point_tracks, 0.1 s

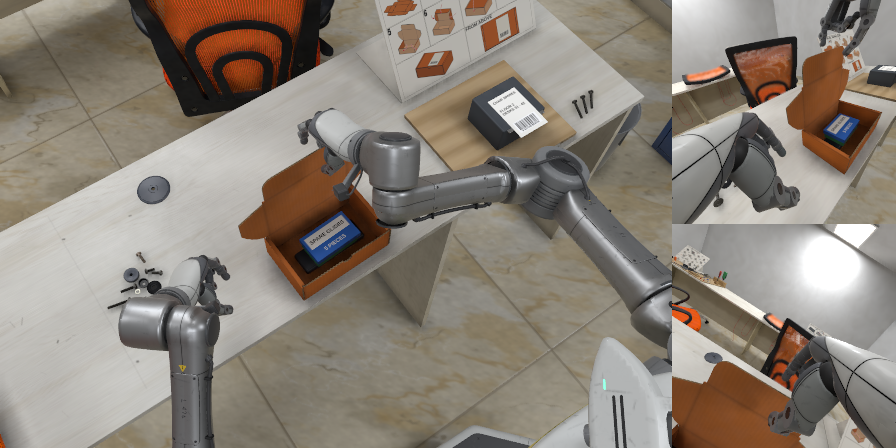R -39 -128 1237, -27 26 93, -56 -83 7, 31, tips 13 17 134, 16 82 135, 7 47 80, -11 43 71. L -200 123 1247, 43 35 83, 19 86 -47, 31, tips 13 -18 134, 16 -83 136, 7 -47 80, -11 -44 71. Base. Camera 1302, -1 -47 -88
0: (331.1, 126.8, 1.126)
1: (321.4, 164.1, 1.235)
2: (305.7, 140.8, 1.239)
3: (0.013, 0.017, 0.134)
4: (0.016, 0.082, 0.135)
5: (0.007, 0.047, 0.080)
6: (-0.011, 0.043, 0.071)
10: (184.8, 271.0, 1.147)
11: (226.7, 303.2, 1.236)
12: (223.4, 277.9, 1.259)
13: (0.013, -0.018, 0.134)
14: (0.016, -0.083, 0.136)
15: (0.007, -0.047, 0.080)
16: (-0.011, -0.044, 0.071)
base: (0.000, 0.000, 0.000)

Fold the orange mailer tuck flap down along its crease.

0: (329.2, 130.2, 1.137)
1: (317.9, 164.2, 1.247)
2: (305.9, 146.4, 1.250)
3: (0.014, 0.025, 0.134)
4: (0.016, 0.071, 0.135)
10: (184.8, 271.0, 1.147)
11: (226.7, 303.3, 1.235)
12: (223.4, 277.8, 1.259)
13: (0.013, -0.019, 0.134)
14: (0.016, -0.083, 0.135)
